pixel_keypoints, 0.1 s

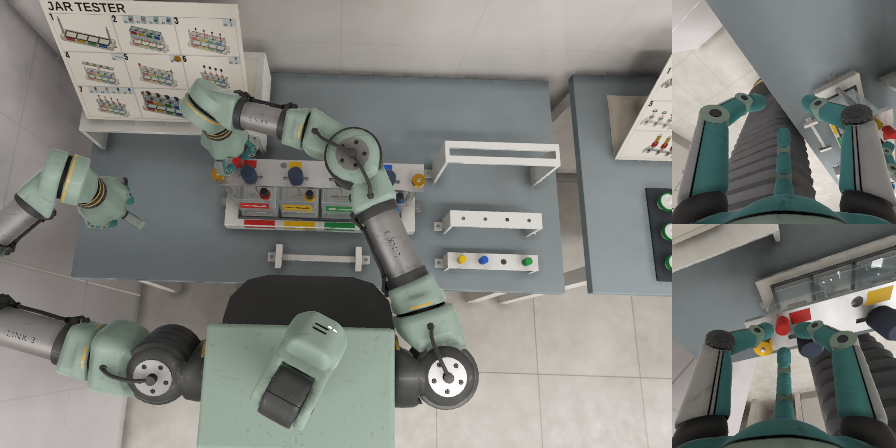R -225 -149 1087, 0 25 97, 67 72 -19, 29, tips 0 -22 146, 19 11 146, -20 11 146. L -435 -19 1015, 0 24 97, 4 -97 24, 47, tips 0 31 147, 27 -16 147, -27 -16 147. Base. Camera 1283, 0 -24 -97

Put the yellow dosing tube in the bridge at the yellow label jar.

R393365456397387462414413460t500497500i503502500m498501501 L264460500293460501289510499i500500500m500500500 B500500500
